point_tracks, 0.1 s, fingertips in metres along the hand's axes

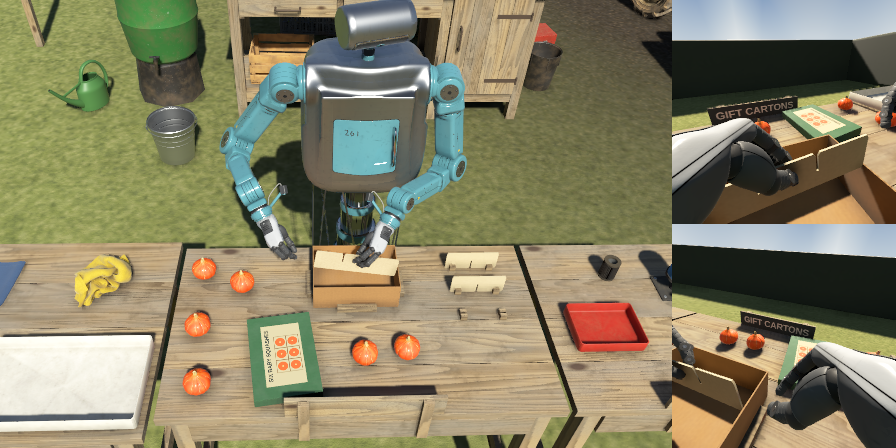R -127 86 1816, 55 59 59, 4 69 -72, 4, tips 15 33 124, 16 60 125, 6 43 74. L 65 106 1845, -65 61 46, -5 -64 77, 0, tips 16 -41 125, 22 -54 125, 5 -55 125. Base. Camera 1468, 2 -72 -69
0: (267.6, 228.3, 1.745)
1: (292.6, 249.0, 1.824)
2: (292.4, 254.7, 1.807)
3 thumb: (0.015, 0.033, 0.124)
4 index: (0.016, 0.060, 0.125)
5 middle: (0.006, 0.043, 0.074)
10: (383.4, 234.4, 1.789)
11: (356.1, 255.8, 1.852)
12: (356.6, 260.3, 1.837)
13 thumb: (0.016, -0.041, 0.125)
14 index: (0.022, -0.054, 0.125)
15 middle: (0.005, -0.055, 0.125)
base: (0.000, 0.000, 0.000)

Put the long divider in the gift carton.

0: (271.6, 229.9, 1.750)
1: (296.4, 250.5, 1.829)
2: (296.4, 256.2, 1.812)
3 thumb: (0.015, 0.034, 0.125)
4 index: (0.016, 0.060, 0.126)
5 middle: (0.006, 0.044, 0.074)
10: (382.2, 242.6, 1.814)
11: (355.5, 263.5, 1.878)
12: (356.0, 268.1, 1.863)
13 thumb: (0.015, -0.052, 0.121)
14 index: (0.021, -0.047, 0.122)
15 middle: (0.004, -0.052, 0.123)
